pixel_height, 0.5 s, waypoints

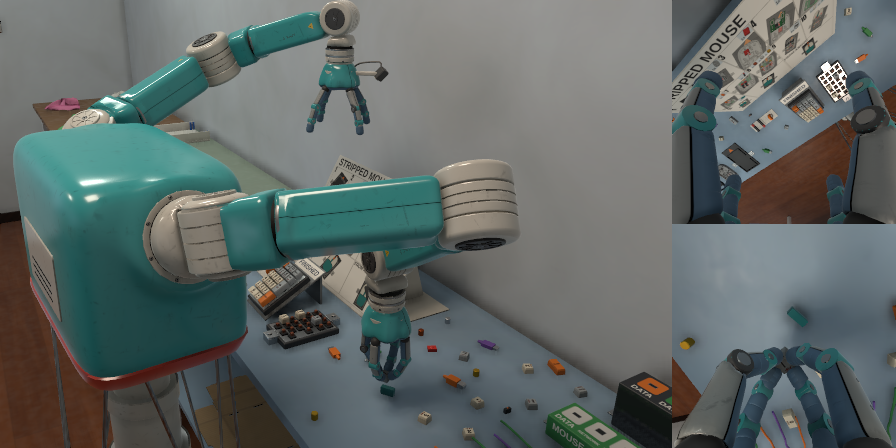R 88 630 918, 1 100 0, 85 -1 -52, 10, tips 0 -11 124, 12 0 123, 0 13 124, -12 0 124. L 9 296 1335, 0 100 0, 57 0 -82, 126, tips 0 73 123, 73 0 123, 0 -73 123, -73 0 123. Base. Camera 702, 0 37 93, 100 -1 0

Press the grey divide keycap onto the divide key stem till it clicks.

R364330077500596500490t500509495i491500495m500487494r512500494 L338122405 B500500500
